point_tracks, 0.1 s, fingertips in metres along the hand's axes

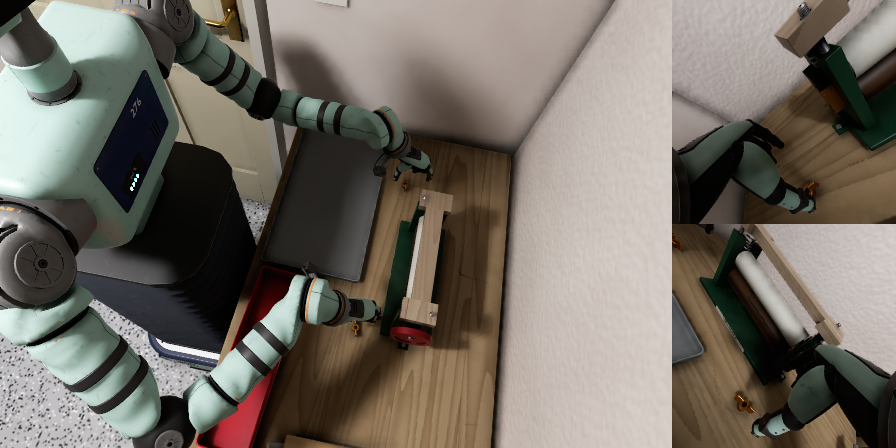R 46 193 925, -2 44 90, 100 -2 3, 48, tips 13 -1 104, 13 81 105, 6 36 62. L 188 -113 1104, -2 44 90, -100 -2 -1, 47, tips 12 1 105, 12 -80 105, 5 -36 62. Base. Camera 1795, 2 -44 -90
0: (361.3, 299.3, 0.818)
1: (341.0, 316.7, 0.924)
2: (373.6, 315.7, 0.926)
3 thumb: (0.013, -0.001, 0.104)
4 index: (0.013, 0.081, 0.105)
5 middle: (0.006, 0.036, 0.062)
10: (420.6, 148.3, 0.997)
11: (397.9, 176.9, 1.104)
12: (424.8, 177.4, 1.105)
13 thumb: (0.012, 0.001, 0.105)
14 index: (0.012, -0.080, 0.105)
15 middle: (0.005, -0.036, 0.062)
base: (0.000, 0.000, 0.000)

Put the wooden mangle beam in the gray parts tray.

0: (364.0, 291.4, 0.774)
1: (340.3, 310.5, 0.881)
2: (378.6, 309.7, 0.883)
3 thumb: (0.013, -0.007, 0.104)
4 index: (0.013, 0.086, 0.105)
10: (428.4, 147.4, 0.953)
11: (402.1, 176.5, 1.061)
12: (433.8, 178.5, 1.060)
13 thumb: (0.012, 0.007, 0.105)
14 index: (0.013, -0.085, 0.105)
15 middle: (0.005, -0.037, 0.062)
